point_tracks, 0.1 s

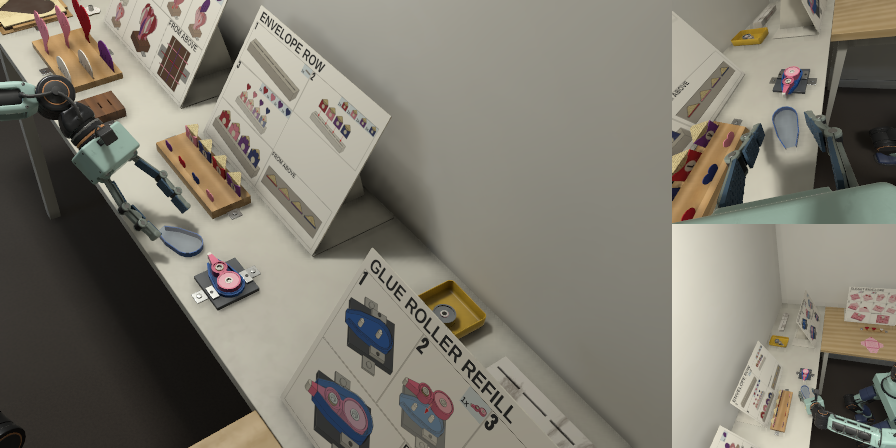R -311 -15 1401, 65 74 19, -50 60 -63, 72. Camera 1055, 5 -70 -71
0: (117.5, 165.5, 1.379)
1: (179.7, 200.3, 1.430)
2: (147.4, 230.3, 1.372)

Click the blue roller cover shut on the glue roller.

0: (118.9, 166.8, 1.378)
1: (181.1, 201.6, 1.430)
2: (148.9, 231.6, 1.372)
